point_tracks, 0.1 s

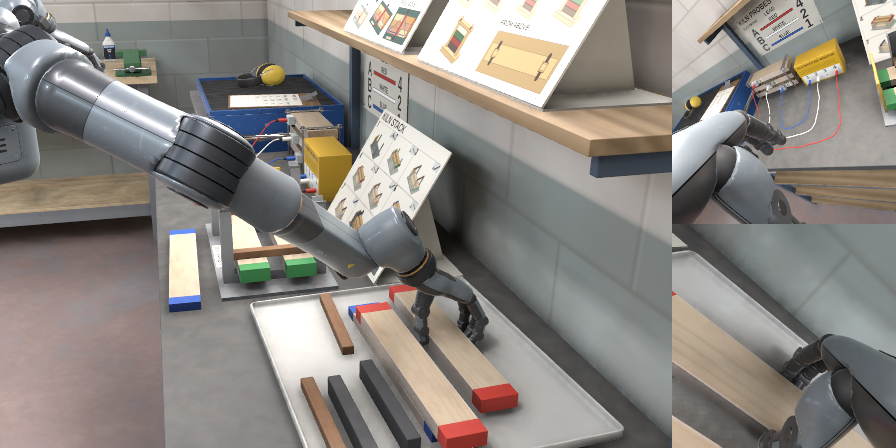R 179 182 1185, 1 94 35, 96 -10 26, 52, tips 17 14 124, 27 81 125, 6 82 125, -16 82 121. L -585 -314 1631, 0 93 36, -67 26 -69, 96, tips 17 13 122, 29 -106 123, 6 -107 125, -18 -107 121. Camera 625, 0 -93 -36
0: (446.3, 266.3, 1.143)
1: (422.7, 335.6, 1.176)
2: (462.4, 329.4, 1.194)
3: (0.017, 0.014, 0.124)
4: (0.027, 0.081, 0.125)
5: (0.006, 0.082, 0.125)
6: (-0.016, 0.082, 0.121)
10: (71.7, 31.2, 1.588)
11: (54.6, 88.7, 1.591)
12: (101.5, 82.1, 1.671)
13: (0.017, 0.013, 0.122)
14: (0.029, -0.106, 0.123)
15: (0.006, -0.107, 0.125)
16: (-0.018, -0.107, 0.121)

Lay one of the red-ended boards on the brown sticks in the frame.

0: (446.4, 243.5, 1.130)
1: (426.9, 313.6, 1.164)
2: (458.5, 308.9, 1.179)
3: (0.021, 0.056, 0.111)
4: (0.025, 0.057, 0.120)
5: (0.006, 0.067, 0.122)
6: (-0.016, 0.077, 0.120)
10: (71.2, 31.1, 1.588)
11: (54.2, 88.7, 1.591)
12: (101.0, 82.0, 1.671)
